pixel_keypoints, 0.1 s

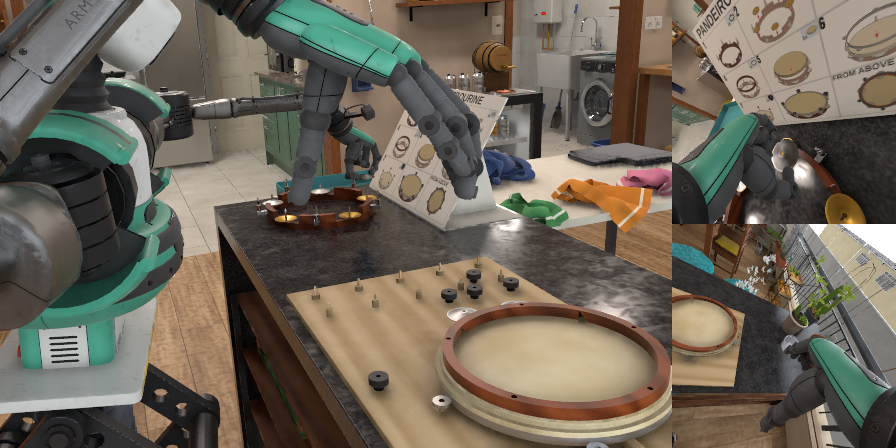R 31 -30 471, 11 95 29, 99 -7 -13, 96, tips 15 -12 123, 21 106 124, 4 106 125, -13 107 122, -28 104 102. L 64 -105 1523, 6 96 29, -63 26 -73, 26, tips 16 -19 107, 16 -76 108, 6 -45 62, -10 -43 56, -22 -42 51. Base. Camera 444, -6 -95 -30

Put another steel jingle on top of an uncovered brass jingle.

R526178500 L524353528522428532529424525t499489496i502512496m500500500r500500500l501501501 B500500500
